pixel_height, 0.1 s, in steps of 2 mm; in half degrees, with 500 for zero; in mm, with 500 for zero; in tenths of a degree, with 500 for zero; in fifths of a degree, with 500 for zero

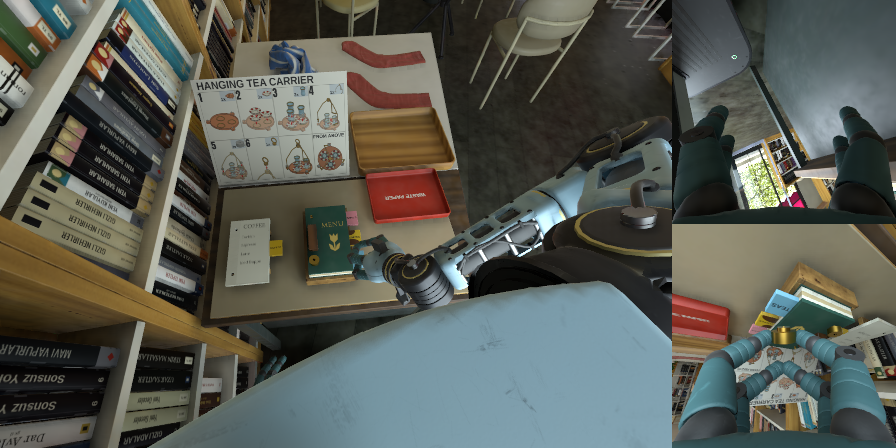R 60 605 270, -36 74 56, -83 1 -56, 19, tips 19 -18 130, 19 18 131, -19 5 127, -19 -7 127. L -138 880 12, 52 66 54, -30 -46 84, 112, tips 19 66 131, 19 -66 131, -19 -66 131, -19 66 131. Base. Head -27 60. Camera 1530, 0 87 50, 100 0 0

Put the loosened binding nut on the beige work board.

R373271451526500519485t500515495i500476489m500488494r500512494 L283383325 B500500500 E500499
